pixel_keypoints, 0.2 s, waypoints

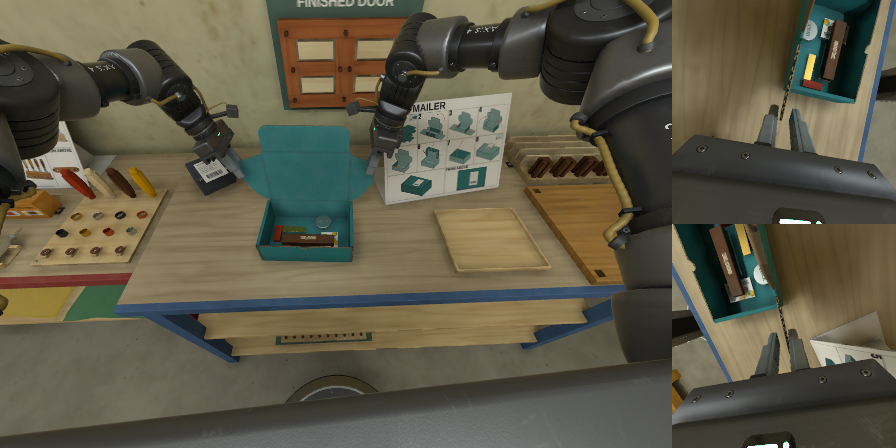R 89 -148 653, -21 62 75, 4 -76 64, 14. L -257 -144 673, 40 60 69, -2 77 -64, 17. Base. Camera 618, 0 -62 -79

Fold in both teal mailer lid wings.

R549355488532420499532413485 L369368485404426500405419484 B500500500
